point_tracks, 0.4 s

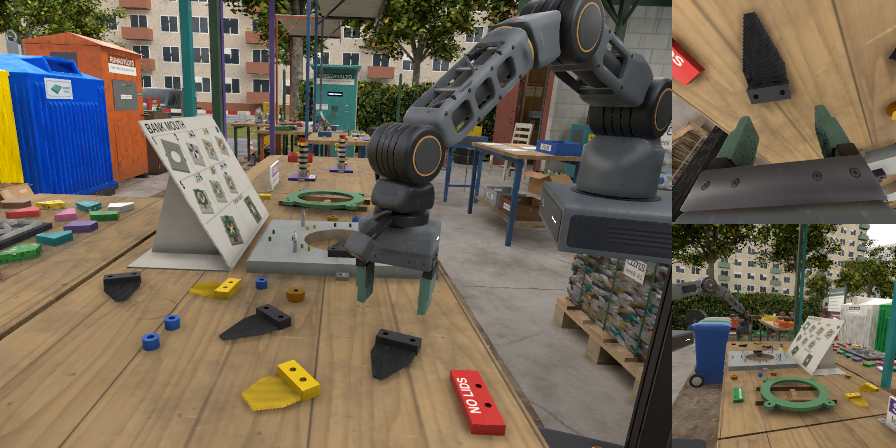R 78 94 585, -4 96 27, -92 -14 37, 70. Base. Camera 302, 3 -96 -26
0: (400.5, 206.1, 0.553)
1: (427.1, 300.8, 0.569)
2: (361.6, 287.4, 0.602)
base: (0.000, 0.000, 0.000)

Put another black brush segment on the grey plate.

0: (409.0, 222.7, 0.531)
1: (435.8, 321.4, 0.545)
2: (367.6, 305.6, 0.580)
